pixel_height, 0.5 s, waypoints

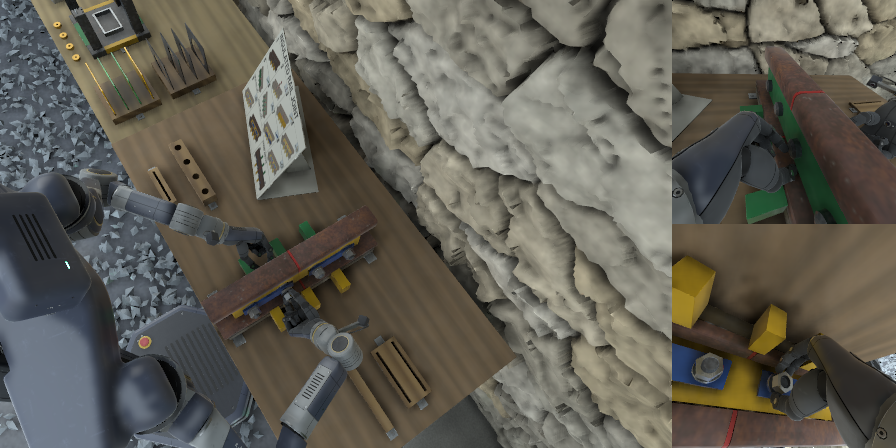R -40 1204 311, -58 1 82, -23 96 -17, 27, tips 14 25 124, 24 66 125, 6 68 126, -10 43 56, -22 41 51. L -120 1197 398, 40 71 -58, -83 0 -56, 9, tips 15 -30 124, 15 -64 125, 6 -43 74, -10 -40 66, -21 -39 60. Base. Camera 1286, 6 91 40, 100 -7 0

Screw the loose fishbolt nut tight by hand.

R291296082500500499509t501496500i500506500m500505499r500498507l500498506 L262264089500501500500t500500501i500499500m500500500l500501499 B500500500
